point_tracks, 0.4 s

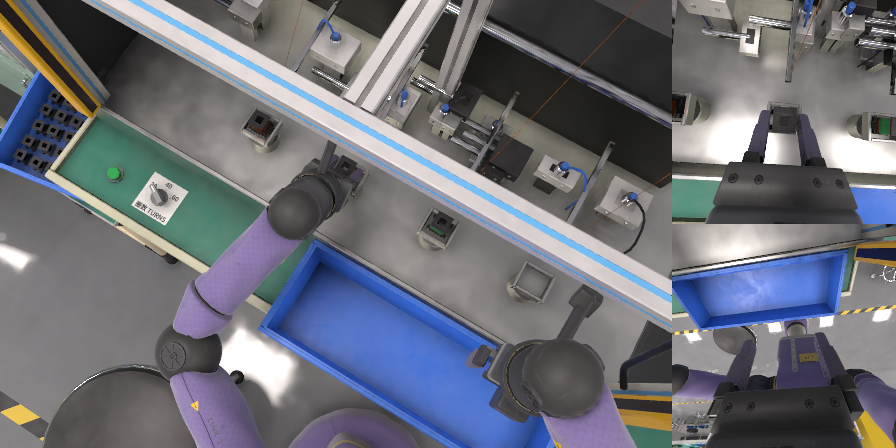R 189 172 685, 0 25 97, 86 50 -13, 68. L 12 -81 905, 35 -38 85, 85 50 -13, 31. Camera 1051, 0 -25 -97
0: (539.2, 376.6, 0.569)
1: (469.9, 356.5, 0.691)
2: (540.4, 398.7, 0.679)
10: (311.7, 196.3, 0.803)
11: (358.0, 176.6, 0.902)
12: (328.4, 159.6, 0.908)

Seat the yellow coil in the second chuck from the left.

0: (538.4, 377.2, 0.568)
1: (469.1, 356.9, 0.690)
2: (539.6, 399.0, 0.679)
10: (315.7, 195.5, 0.805)
11: (352.1, 170.9, 0.906)
12: (340.5, 164.3, 0.909)
